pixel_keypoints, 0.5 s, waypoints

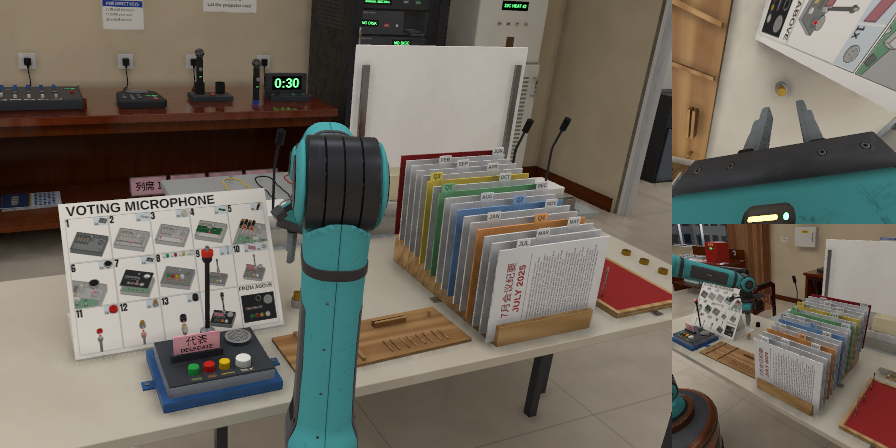R -81 81 1481, -13 91 38, -89 -28 37, 34. Base. Camera 737, 7 -93 -37

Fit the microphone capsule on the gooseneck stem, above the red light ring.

R466541523471618524450606523 B500500500
